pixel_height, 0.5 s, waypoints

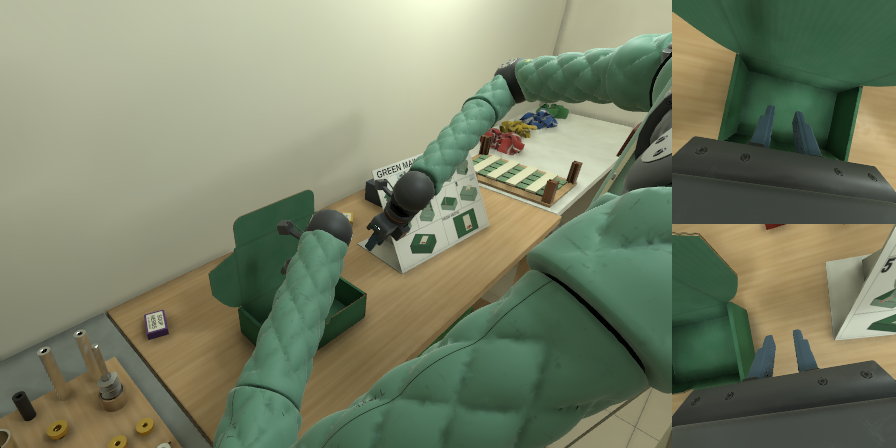R 111 624 919, -33 89 33, 71 0 70, 26. L -71 623 746, -32 89 33, 72 0 70, 26. Base. Camera 770, 1 53 85, 100 -2 0

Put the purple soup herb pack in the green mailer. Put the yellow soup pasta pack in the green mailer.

R357196233494477485550 L237298166486511490536
